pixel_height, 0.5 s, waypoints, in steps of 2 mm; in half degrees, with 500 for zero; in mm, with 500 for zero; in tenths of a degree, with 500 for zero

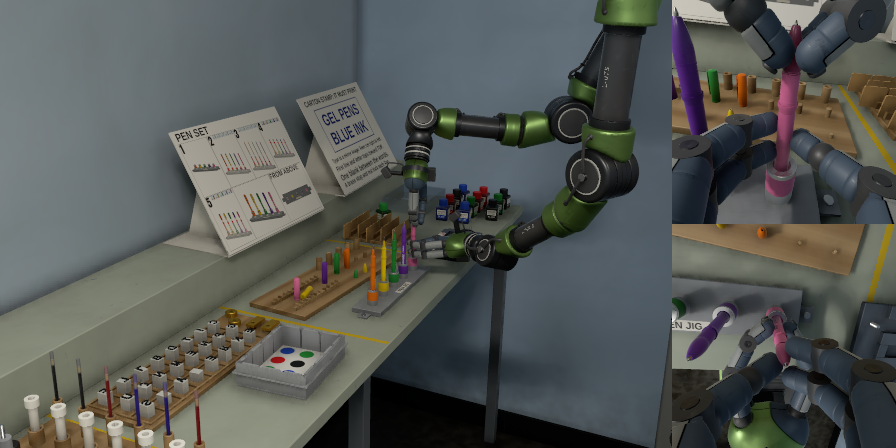R 190 553 1793, 3 99 11, 26 -12 96, 0, tips 0 -10 145, 12 9 147, -12 5 146. L 191 620 1793, -88 17 44, 45 0 89, 7, tips 0 12 145, 12 -12 147, -12 -11 147. Base. Camera 1545, 0 30 95, 100 0 0

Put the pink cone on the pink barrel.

R413218496490624510501t500503499i500495498m500500500 L415245462500500500493t500496498i500504499m500503499 B500499500
